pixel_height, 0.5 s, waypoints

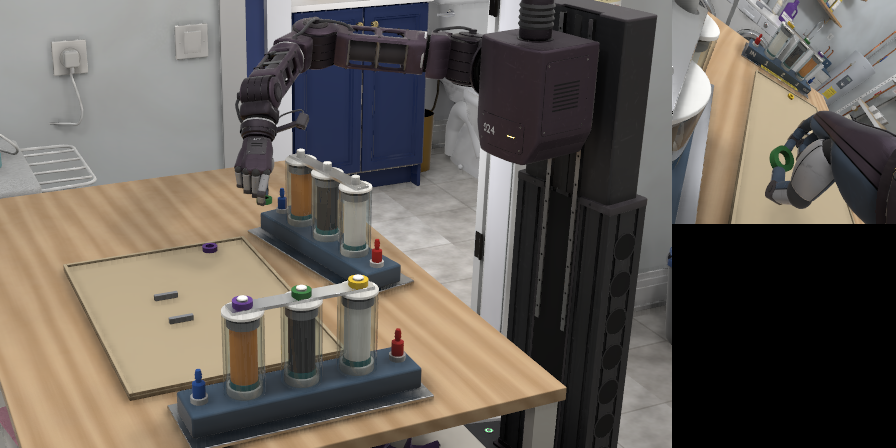R -123 724 1843, -1 100 -6, -4 -6 -100, 12, tips 14 22 90, 14 56 92, 5 38 53, -8 34 48, -18 34 44. Base. Camera 847, 0 38 92, 100 -1 0

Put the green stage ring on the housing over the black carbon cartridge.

R309157198487516501488t500505498i501493497m500500500r500500500l500500500 B500500500
